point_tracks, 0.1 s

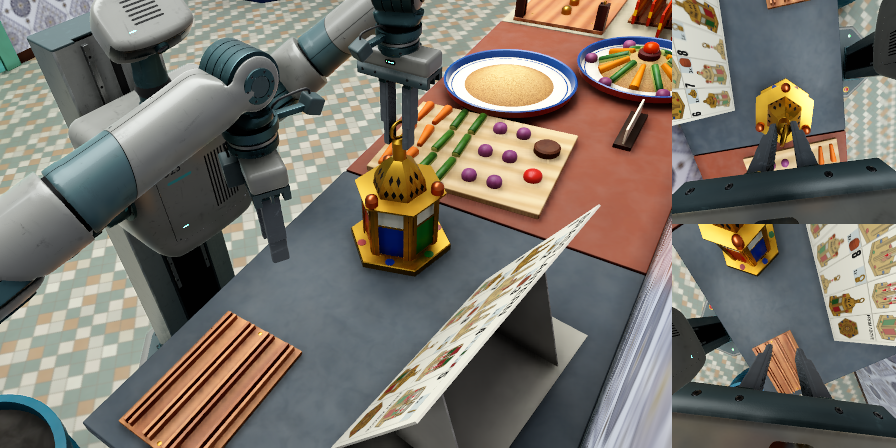R -88 24 810, 8 74 67, 35 61 -71, 42. L 109 -148 978, 8 74 67, -80 -35 48, 25. Base. Camera 794, -8 -74 -67
0: (259.3, 173.0, 0.730)
1: (267.9, 226.4, 0.832)
2: (279.7, 254.0, 0.788)
10: (397.8, 73.3, 0.897)
11: (387.2, 133.4, 0.989)
12: (409.4, 140.6, 0.967)
base: (0.000, 0.000, 0.000)

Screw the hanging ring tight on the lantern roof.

0: (259.7, 173.0, 0.730)
1: (268.2, 226.4, 0.832)
2: (280.0, 254.1, 0.788)
10: (398.7, 73.2, 0.897)
11: (394.2, 130.9, 0.992)
12: (403.9, 143.1, 0.962)
